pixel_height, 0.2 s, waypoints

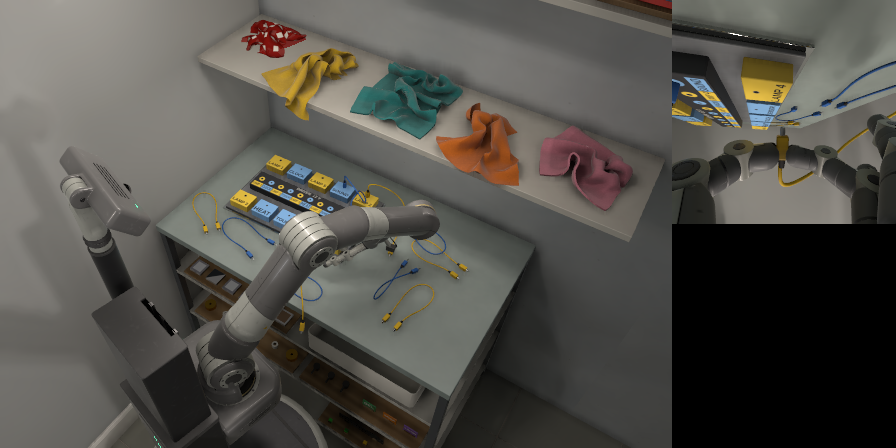R 8 1271 1115, -79 53 31, -37 0 -93, 6, tips 0 -17 157, 30 96 176, 0 12 159, -30 97 176. Base. Camera 1381, 0 74 67, 100 0 0

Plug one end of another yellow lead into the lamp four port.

R335229085505499511494t500508496m500488494r500500500 B500500500
